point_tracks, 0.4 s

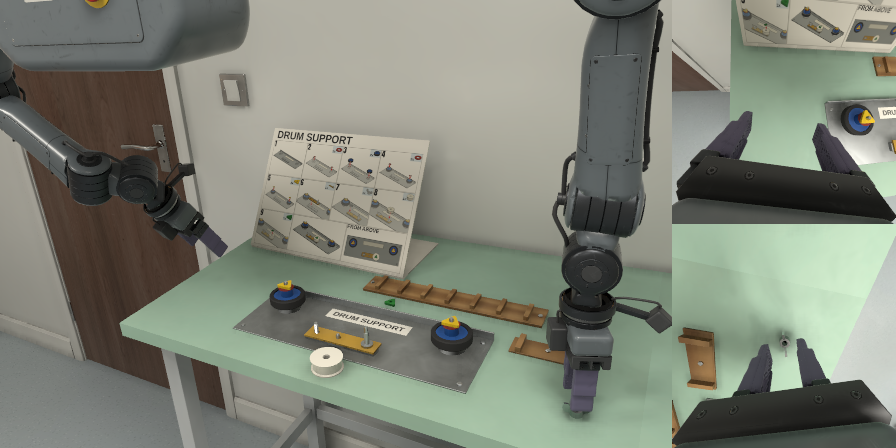R 343 237 835, 8 92 39, -14 40 -91, 36. L -268 39 1211, 44 57 69, 73 21 -65, 85. Base. Camera 608, -8 -92 -39
0: (584.4, 318.2, 0.788)
1: (572.5, 377.7, 0.861)
2: (581.5, 403.7, 0.810)
10: (167.5, 207.4, 1.128)
11: (220.3, 248.1, 1.177)
12: (190.1, 236.1, 1.245)
base: (0.000, 0.000, 0.000)

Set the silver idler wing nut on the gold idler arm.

0: (582.8, 334.1, 0.798)
1: (572.4, 391.9, 0.870)
2: (578.7, 418.2, 0.820)
10: (167.4, 207.6, 1.128)
11: (220.2, 248.2, 1.177)
12: (190.0, 236.3, 1.245)
